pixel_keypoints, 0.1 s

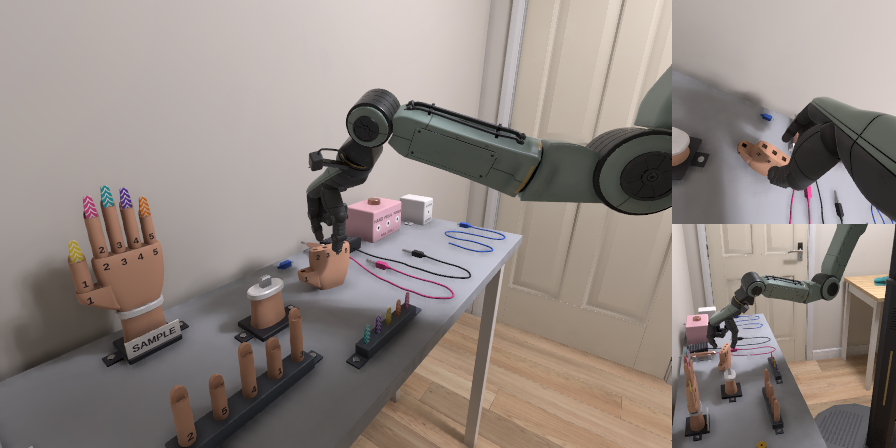R -17 29 678, 2 95 32, -51 -26 82, 31, tips 20 21 149, 20 90 150, 8 52 90, -13 48 80. Base. Camera 349, -2 -95 -32

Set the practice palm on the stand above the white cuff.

R489446509496538513486527505t500500500i500499500m500500500r500500500
